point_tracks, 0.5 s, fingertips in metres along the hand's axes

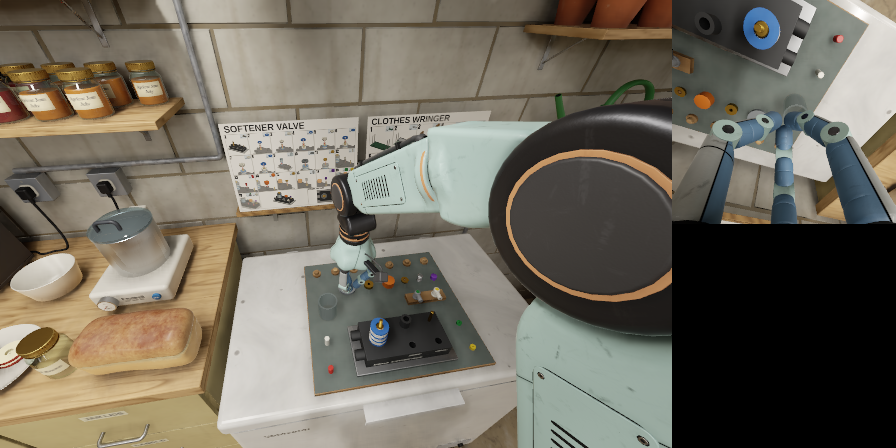R 35 139 619, 0 77 64, -100 2 -3, 4, tips 0 -11 147, 8 4 147, -8 5 147. Base. Camera 704, 0 -78 -63
0: (352.5, 245.6, 0.543)
1: (355.2, 282.1, 0.620)
2: (345.1, 282.4, 0.619)
3 thumb: (0.000, -0.011, 0.147)
4 index: (0.008, 0.004, 0.147)
5 middle: (-0.008, 0.005, 0.147)
base: (0.000, 0.000, 0.000)

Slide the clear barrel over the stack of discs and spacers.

0: (332.7, 251.9, 0.598)
1: (349.9, 285.6, 0.673)
2: (316.0, 284.2, 0.676)
3 thumb: (0.000, -0.042, 0.147)
4 index: (0.036, 0.020, 0.146)
5 middle: (-0.036, 0.021, 0.146)
